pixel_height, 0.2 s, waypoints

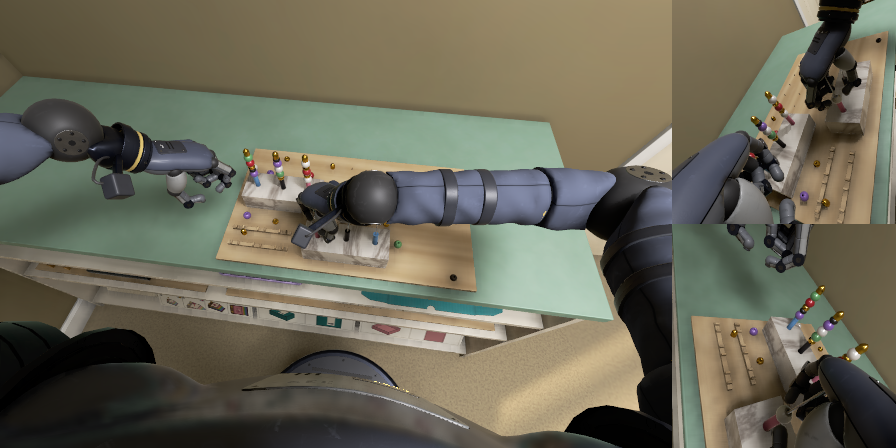R -39 518 294, -6 100 -4, -61 0 79, 13, tips 18 27 106, 17 67 108, 7 43 72, -10 40 64, -22 40 57. L -227 448 318, 4 100 -6, -79 0 -61, 10, tips 18 -29 106, 18 -65 108, 7 -44 74, -10 -40 66, -21 -39 60. Base. Head 8 60. Camera 609, 0 86 50, 100 0 0

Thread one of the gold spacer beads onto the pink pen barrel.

R317224096500500500501t500500500i500499500m500501501r500500502l500500502 L211196161500500500501t500500500i500500500m500500500r500500499l500500500 B500500500
